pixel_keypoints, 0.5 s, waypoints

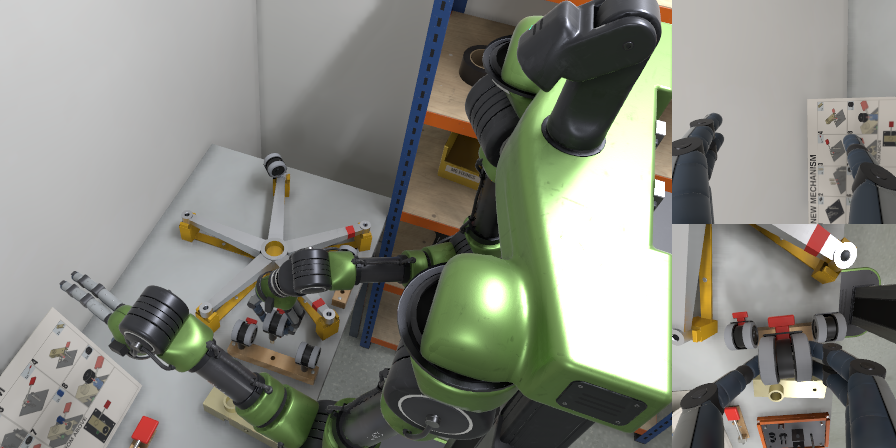R -134 215 1355, -9 65 76, 94 31 -15, 40, tips 0 -27 144, 12 30 147, -12 30 147. L -409 152 1046, -77 -17 61, 29 77 57, 126, tips 0 75 145, 12 -74 147, -12 -74 147. Base. Camera 1371, 7 -62 -78

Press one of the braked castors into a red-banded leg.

R464542511455582513472596511t500531486i500470490m500470490 L301660500282673500239586500 B500500500
